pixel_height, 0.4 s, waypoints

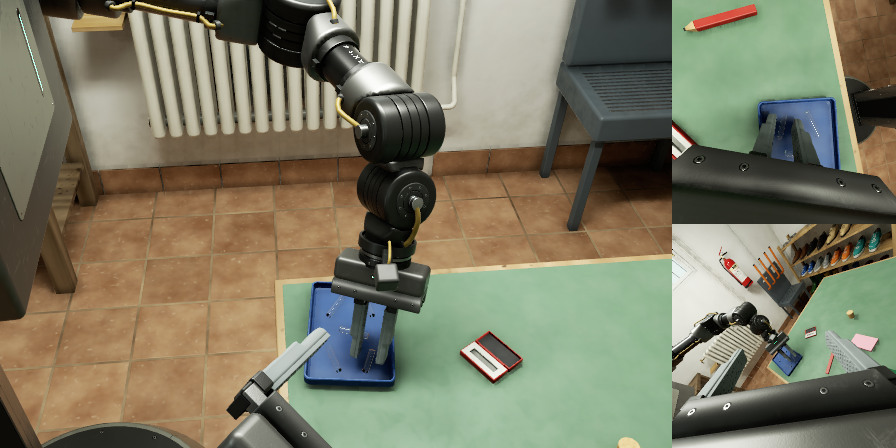R 27 412 278, 46 29 84, 72 43 -55, 110. L 44 700 560, -13 91 -40, -95 0 31, 23. Camera 731, 0 66 75, 100 0 0

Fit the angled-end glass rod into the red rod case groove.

R372408319 L368355018500498500500
